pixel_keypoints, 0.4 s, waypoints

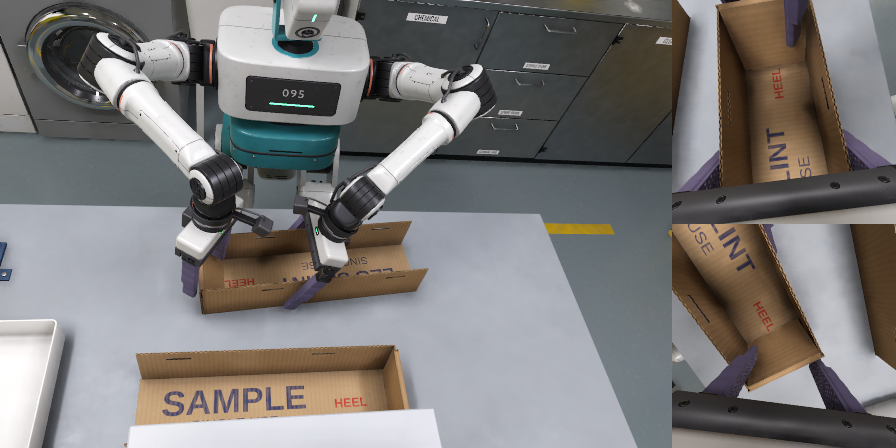R -242 86 956, -26 58 77, -40 66 -64, 84. L -99 102 1040, -55 56 61, -20 -80 56, 120. Base. Camera 1775, 16 -59 -79

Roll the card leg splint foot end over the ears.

R364490456370524458339580454 L482527501446534500457619504 B500500500
